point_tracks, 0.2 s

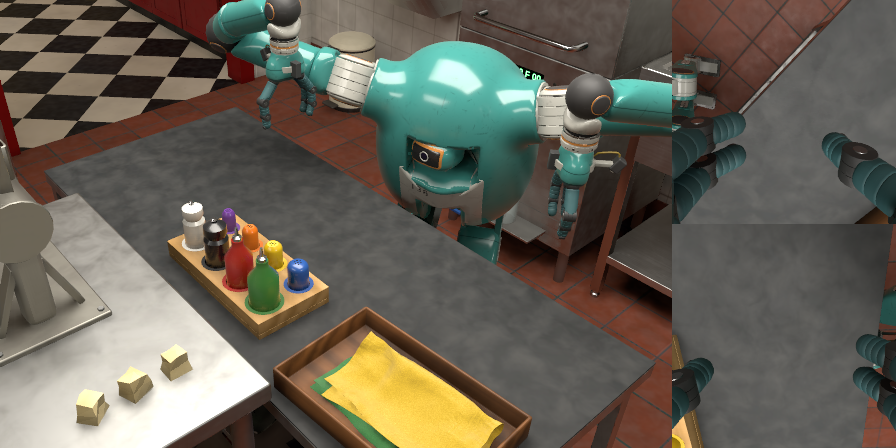R -107 -238 1564, 0 82 57, 75 -37 54, 92, tips 0 -55 145, 12 54 146, -12 54 147. L 397 -8 1266, -1 82 57, -16 56 -81, 49, tips 0 34 145, 12 -33 146, -12 -33 146. Base. Camera 902, 0 -82 -57
0: (284.0, 61.5, 1.495)
1: (265.3, 121.3, 1.534)
2: (305.9, 106.4, 1.594)
3: (0.000, -0.055, 0.145)
4: (0.012, 0.054, 0.146)
5: (-0.012, 0.054, 0.147)
10: (573.8, 158.8, 1.198)
11: (562.2, 229.4, 1.238)
12: (558.3, 207.8, 1.294)
13: (0.000, 0.034, 0.145)
14: (0.012, -0.033, 0.146)
15: (-0.012, -0.033, 0.146)
base: (0.000, 0.000, 0.000)

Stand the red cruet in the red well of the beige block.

done
